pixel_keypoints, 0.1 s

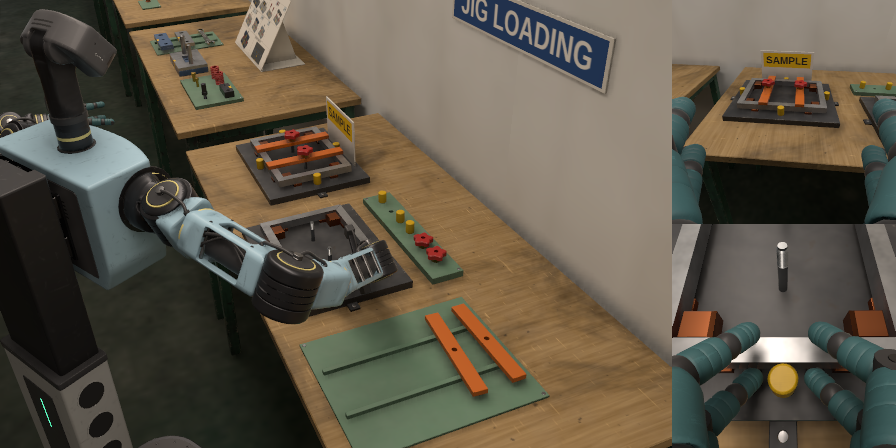R 20 110 1527, -25 17 95, 93 -23 29, 31, tips 19 -23 131, 19 24 131, -19 23 131, -19 -24 132. L -594 -267 1773, 90 -16 41, 44 46 -77, 112, tips 19 66 131, 19 -66 131, -19 -66 131, -19 66 131. Base. Camera 966, -4 -84 -54

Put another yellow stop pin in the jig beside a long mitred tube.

R524555495m500501500r500500500 L220351500274357500265331500
